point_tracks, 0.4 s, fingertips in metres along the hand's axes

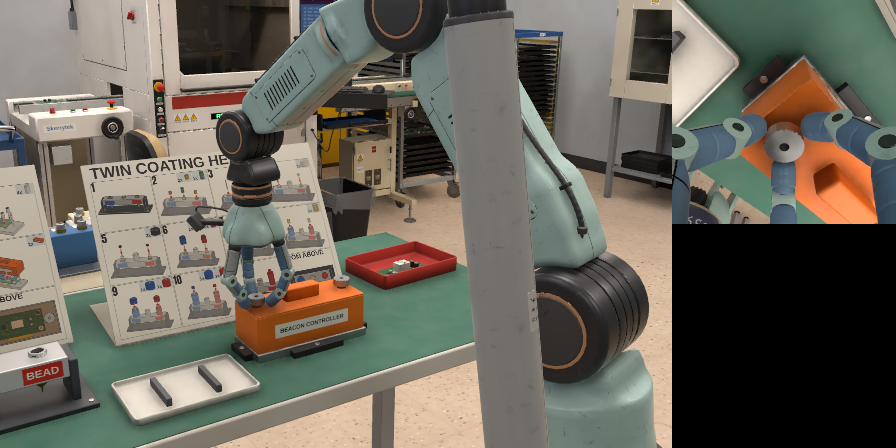R -123 110 1167, 0 96 29, 65 -22 73, 29, tips 0 -22 146, 19 11 146, -20 11 147. Base. Camera 1394, 0 -96 -29
0: (252.2, 219.8, 1.133)
1: (243.2, 299.5, 1.149)
2: (266.3, 290.3, 1.185)
3 thumb: (0.000, -0.022, 0.146)
4 index: (0.019, 0.011, 0.146)
5 middle: (-0.020, 0.011, 0.147)
base: (0.000, 0.000, 0.000)

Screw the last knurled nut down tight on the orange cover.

0: (252.0, 219.9, 1.132)
1: (257.7, 301.1, 1.144)
2: (252.1, 288.9, 1.191)
3 thumb: (0.000, -0.023, 0.146)
4 index: (0.021, 0.012, 0.147)
